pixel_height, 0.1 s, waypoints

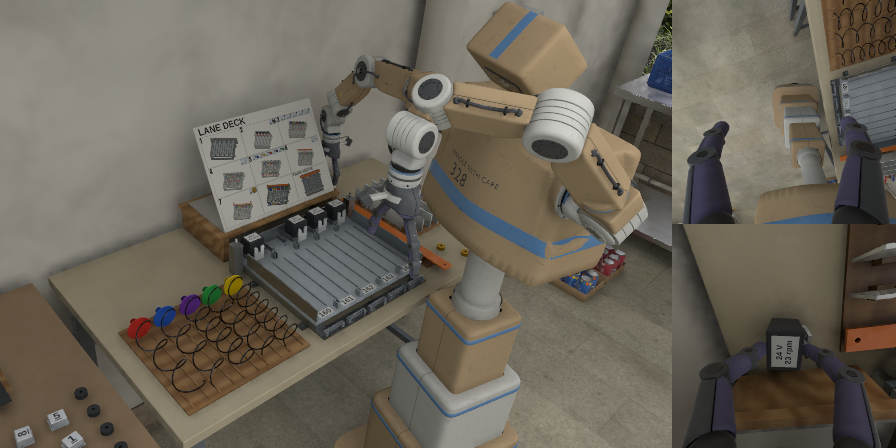R 67 1053 1877, 0 100 0, 55 0 -84, 39, tips 0 -27 147, 0 29 147. L 168 675 955, 0 100 0, -47 0 88, 126, tips 0 75 146, 0 -74 147. Base. Camera 1105, 5 55 83, 100 -9 0

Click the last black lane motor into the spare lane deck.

R326177052499501501485t500504498i500492497 L391248430500500500500
